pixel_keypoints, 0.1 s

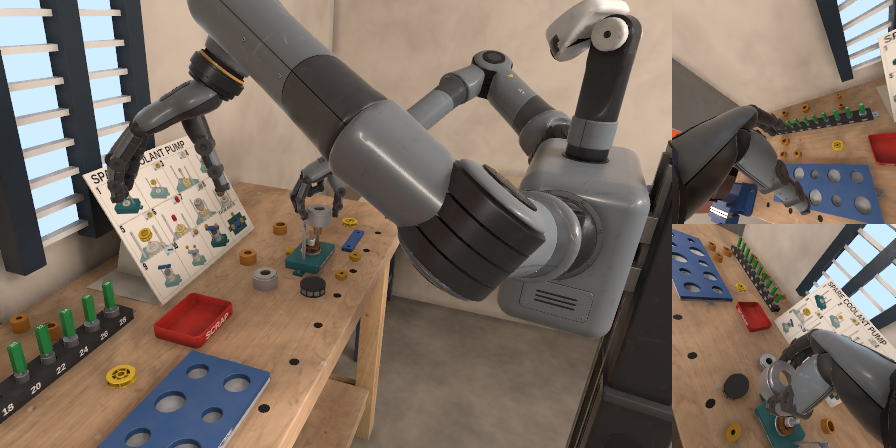R -37 -27 1069, -5 91 40, -98 3 -20, 50, tips 17 13 124, 27 80 125, 6 79 125, -13 41 57. L -207 -52 626, -4 91 41, 98 -4 20, 96, tips 17 13 122, 29 -106 123, 6 -107 125, -18 -107 121. Base. Camera 588, 5 -91 -41

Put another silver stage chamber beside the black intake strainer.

R487419457498501458472502460t501519498i499490499m500489498r500500500 L328294500 B500500500
